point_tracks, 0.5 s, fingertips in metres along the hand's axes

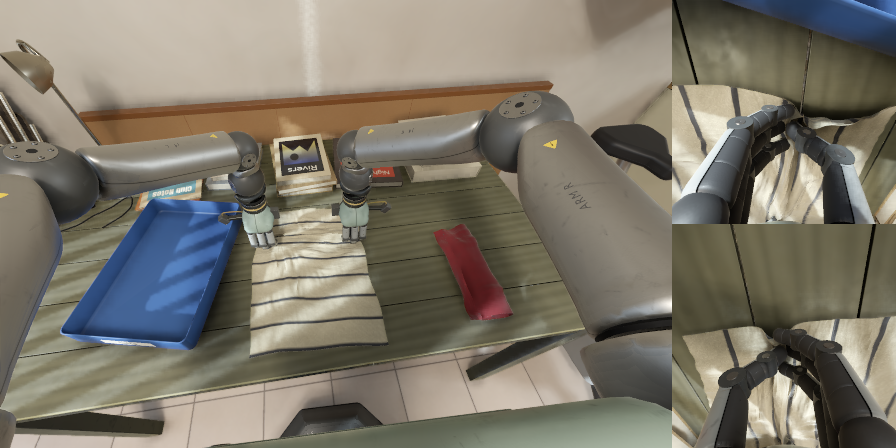R 46 32 795, 0 63 78, 11 77 -62, 0, tips 0 -5 143, 23 -2 144, 0 10 148, -23 -1 144. L -199 50 779, 0 64 76, -12 -76 64, 0, tips 0 11 144, 23 2 145, 0 -6 148, -23 2 144. Base. Camera 663, 0 -63 -78
0: (352.7, 206.3, 0.701)
1: (350.2, 231.2, 0.801)
2: (351.2, 236.7, 0.788)
3 thumb: (0.000, -0.005, 0.143)
4 index: (0.023, -0.002, 0.144)
5 middle: (0.000, 0.010, 0.148)
6 ring: (-0.023, -0.001, 0.144)
10: (256.6, 212.2, 0.688)
11: (265.8, 237.6, 0.786)
12: (265.5, 243.2, 0.773)
13 thumb: (0.000, 0.011, 0.144)
14 index: (0.023, 0.002, 0.145)
15 middle: (0.000, -0.006, 0.148)
16 ring: (-0.023, 0.002, 0.144)
base: (0.000, 0.000, 0.000)

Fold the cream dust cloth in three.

0: (353.3, 203.2, 0.685)
1: (350.7, 229.1, 0.784)
2: (351.8, 234.8, 0.771)
3 thumb: (0.000, 0.005, 0.138)
4 index: (0.023, -0.003, 0.143)
5 middle: (0.000, -0.003, 0.143)
6 ring: (-0.023, -0.003, 0.143)
10: (255.2, 208.8, 0.670)
11: (264.8, 235.4, 0.768)
12: (264.5, 241.0, 0.755)
13 thumb: (0.000, -0.002, 0.138)
14 index: (0.023, 0.004, 0.143)
15 middle: (0.000, 0.006, 0.143)
16 ring: (-0.023, 0.004, 0.143)
